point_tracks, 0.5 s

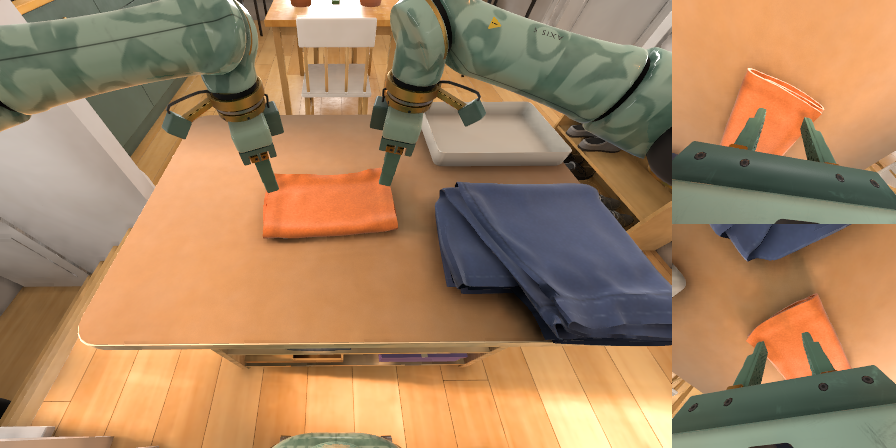R 92 -100 465, -6 58 81, -25 78 -57, 49. L -118 -87 457, 6 56 82, -35 -76 55, 50. Base. Head 0 53. Camera 405, 0 -61 -80
0: (406.8, 100.7, 0.367)
1: (390.2, 153.4, 0.485)
2: (384.8, 179.6, 0.445)
10: (241.8, 108.1, 0.358)
11: (262.3, 159.4, 0.476)
12: (270.8, 186.1, 0.438)
base: (0.000, 0.000, 0.000)
head: (0.001, 0.919)

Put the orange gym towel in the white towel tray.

0: (402.5, 155.8, 0.354)
1: (383.8, 186.8, 0.476)
2: (388.5, 221.0, 0.444)
10: (253.3, 163.8, 0.346)
11: (272.7, 192.4, 0.468)
12: (272.3, 227.9, 0.437)
head: (0.001, 0.918)
